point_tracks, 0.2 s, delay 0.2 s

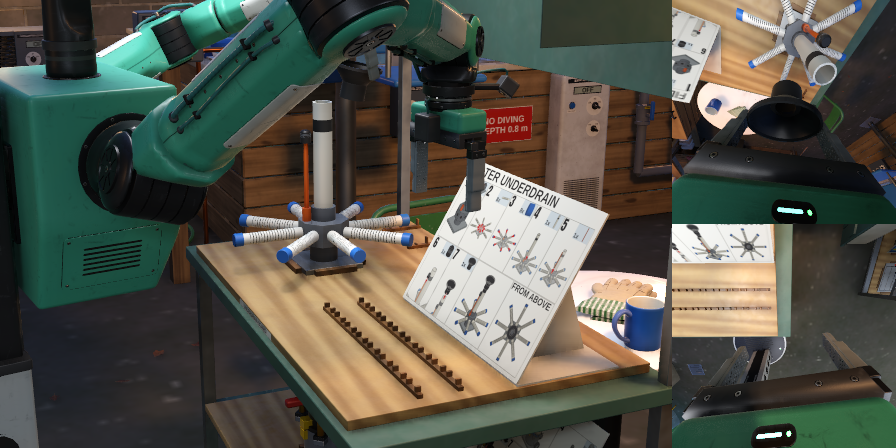R 152 -43 1369, 0 96 28, 52 24 -82, 110. L 47 -315 1988, 21 83 52, -52 -36 78, 97. Base. Camera 698, -1 -96 -28
0: (447.1, 105.6, 1.336)
1: (417.0, 182.1, 1.423)
2: (474.5, 202.2, 1.316)
10: (346.2, 9.8, 1.925)
11: (342.9, 59.3, 2.033)
12: (374.1, 73.0, 1.942)
base: (0.000, 0.000, 0.000)

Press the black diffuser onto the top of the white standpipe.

0: (446.5, 105.2, 1.337)
1: (416.5, 181.7, 1.424)
2: (473.9, 201.5, 1.318)
10: (303.9, 5.1, 1.953)
11: (312.2, 55.0, 2.055)
12: (340.5, 61.5, 1.970)
